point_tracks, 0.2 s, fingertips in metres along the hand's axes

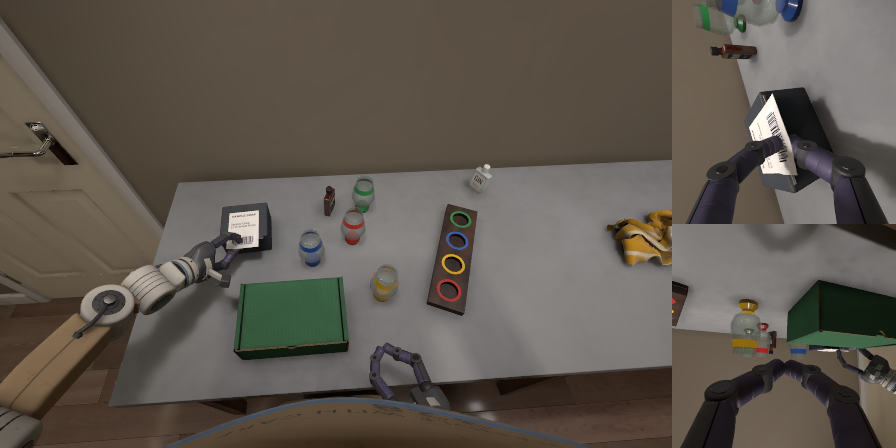R 89 232 565, -31 -42 85, -94 28 -20, 0, tips 0 -7 146, 0 7 146. L -242 50 762, 39 -28 88, -25 88 40, 0, tips 0 8 146, 0 -9 146. Base. Head -4 54. Camera 1586, 0 -59 -81
0: (420.2, 413.5, 0.463)
1: (389.1, 349.1, 0.567)
2: (379.1, 353.1, 0.563)
3 thumb: (0.000, -0.007, 0.146)
4 index: (0.000, 0.007, 0.146)
10: (198.1, 263.1, 0.657)
11: (235.5, 247.2, 0.766)
12: (236.6, 240.1, 0.758)
13 thumb: (0.000, 0.008, 0.146)
14 index: (0.000, -0.009, 0.146)
base: (0.000, 0.000, 0.000)
head: (-0.068, 0.944)

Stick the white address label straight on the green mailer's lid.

0: (423.6, 402.3, 0.470)
1: (388.3, 342.6, 0.573)
2: (378.8, 347.2, 0.568)
3 thumb: (0.000, -0.004, 0.144)
4 index: (0.000, 0.003, 0.145)
10: (197.1, 262.5, 0.652)
11: (234.9, 246.6, 0.761)
12: (236.0, 239.6, 0.754)
13 thumb: (0.000, 0.001, 0.142)
14 index: (0.000, 0.004, 0.141)
